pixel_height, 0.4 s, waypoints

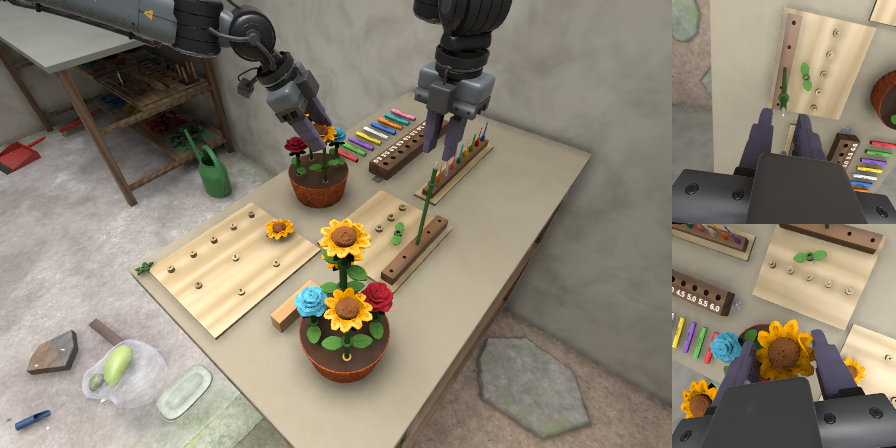R -36 379 622, 48 88 4, -17 14 -98, 55. L 163 340 510, -2 100 -2, -75 0 66, 24. Base. Camera 601, -1 71 70, 100 2 0

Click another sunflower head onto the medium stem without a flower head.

R321124225492490490492 L439146261 B500500500
